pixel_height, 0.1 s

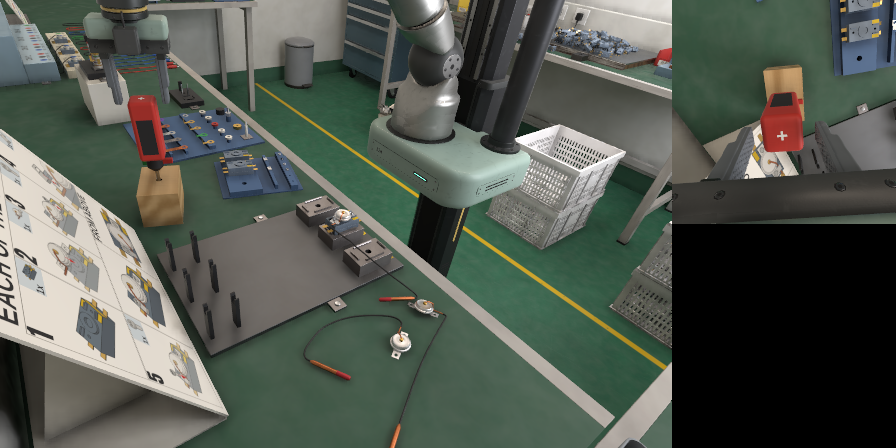R -303 272 688, 0 100 0, 97 0 26, 62. Base. Camera 503, 5 60 80, 100 -8 0

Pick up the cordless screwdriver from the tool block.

R144113198500500500500
